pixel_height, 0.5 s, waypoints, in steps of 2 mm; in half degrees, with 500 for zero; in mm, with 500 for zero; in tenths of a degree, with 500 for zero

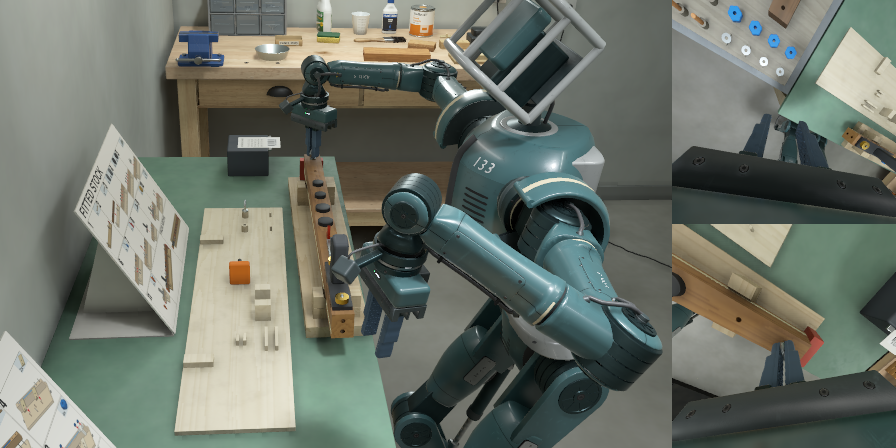R -34 749 1809, -1 100 0, -78 -1 63, 5. L 75 620 855, -14 99 5, -38 -10 92, 36. Base. Camera 1733, 1 47 88, 100 -3 0

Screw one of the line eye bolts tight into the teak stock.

R312150492499554500499 L376336557 B500500500
